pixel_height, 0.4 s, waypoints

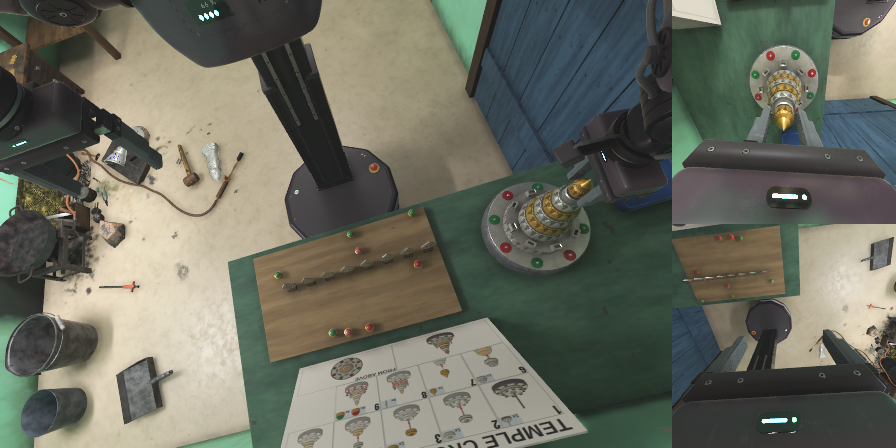R -357 322 198, 0 100 0, -97 0 -24, 110. L 291 545 222, 0 100 0, -10 0 100, 37. Base. Camera 778, -18 93 32, 98 19 0

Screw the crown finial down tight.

R110171456 L581186233500446500500 B500500500
